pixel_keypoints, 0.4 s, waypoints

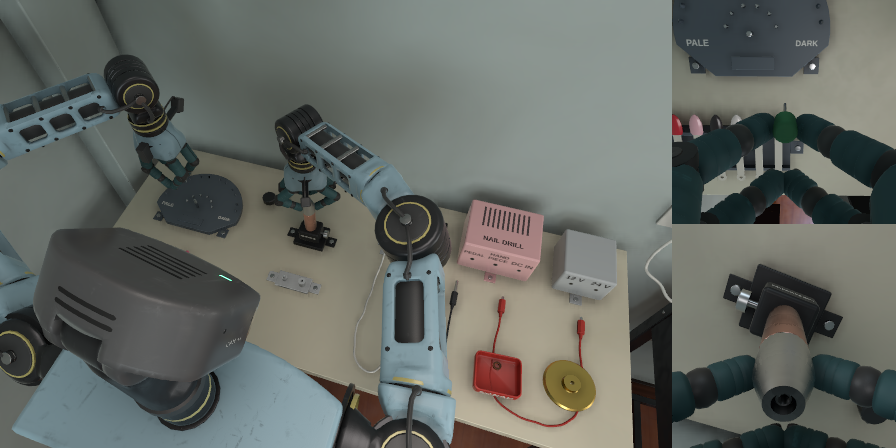R -58 -42 994, 2 56 83, -100 7 -2, 19, tips 19 -17 108, 19 18 109, -19 6 103, -19 -6 104. L -309 -92 898, 2 56 83, 95 24 -18, 8, tips 18 12 130, 19 -12 131, -19 -6 130, -19 6 130. Base. Camera 901, -2 -56 -83

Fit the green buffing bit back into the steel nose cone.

R474416498482475494473468502t500512493i500483487m500495496r500505496 L319361499344430500336426499t500493497i501513494m500512494r500488494
